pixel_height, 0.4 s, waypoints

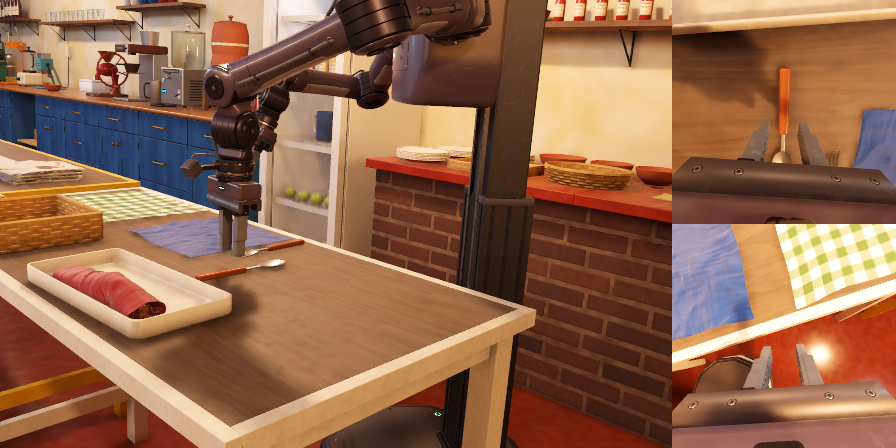R -223 261 1668, -32 91 -27, -53 7 85, 30. L -169 309 1128, -1 100 0, -63 0 78, 35. Base. Camera 362, 1 22 97, 100 -5 0

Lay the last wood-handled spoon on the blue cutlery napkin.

R243172101500500500500 L236247048500490499500 B500500500
